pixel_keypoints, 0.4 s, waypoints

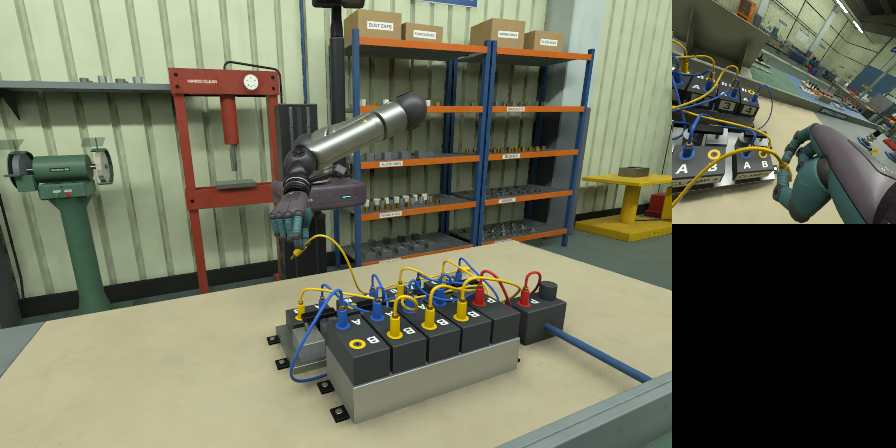R -72 58 746, 12 99 -1, -21 2 -98, 2, tips 17 35 106, 19 58 108, 7 45 62, -10 43 55, -22 42 51. Base. Camera 1212, -3 -97 -25

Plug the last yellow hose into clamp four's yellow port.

R483445507505521469501523480t503515492i502485491m500500500r500500500l501499500 B500500500
